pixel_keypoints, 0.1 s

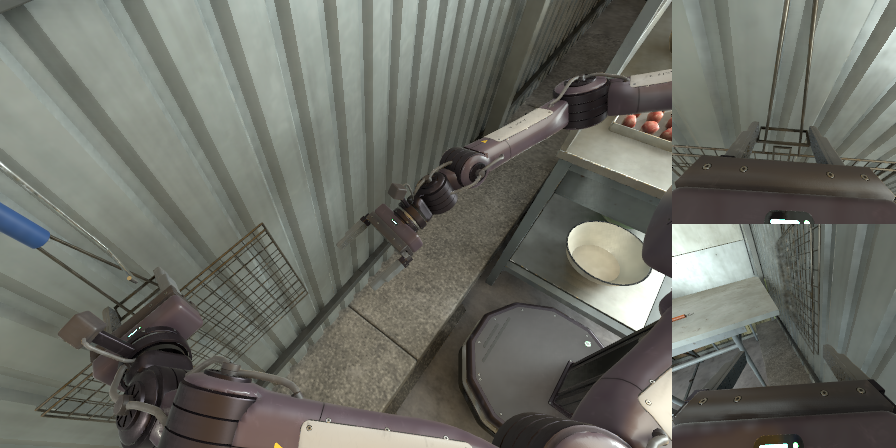R 46 78 694, -74 67 4, -52 -60 61, 110. L -275 100 476, -57 -35 74, 72 -65 25, 70. Camera 1616, -9 -57 -82

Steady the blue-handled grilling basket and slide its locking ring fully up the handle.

R571491499546584498510520498 L311686510315582502264644496
